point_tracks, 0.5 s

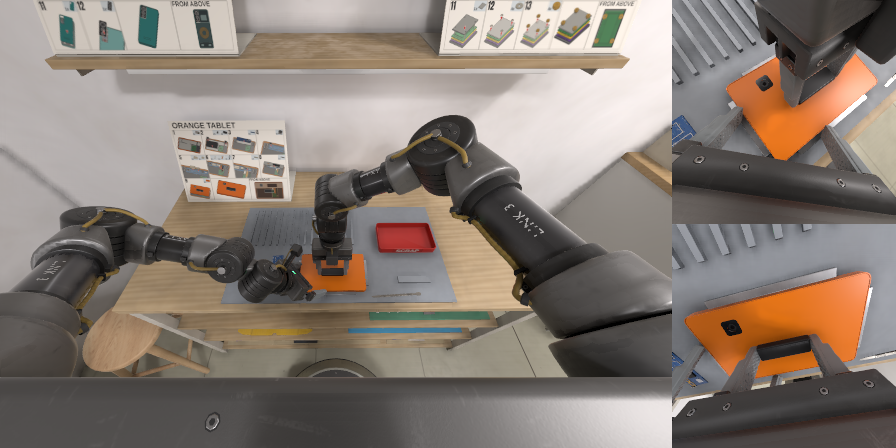R -11 144 697, 0 76 65, 100 0 0, 69. L -81 167 685, 42 19 89, 68 59 -45, 110. Base. Head 0 52. Camera 669, 0 -62 -79
0: (331.1, 242.0, 0.619)
1: (317.3, 269.3, 0.697)
2: (345.9, 269.2, 0.697)
10: (284.2, 278.6, 0.579)
11: (322.4, 292.9, 0.656)
12: (295.9, 263.3, 0.714)
base: (0.000, 0.000, 0.000)
head: (0.000, 0.908)

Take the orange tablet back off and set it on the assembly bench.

0: (333.6, 238.3, 0.612)
1: (320.0, 266.0, 0.689)
2: (345.6, 266.3, 0.691)
10: (285.3, 279.2, 0.587)
11: (322.6, 294.0, 0.664)
12: (296.4, 264.7, 0.722)
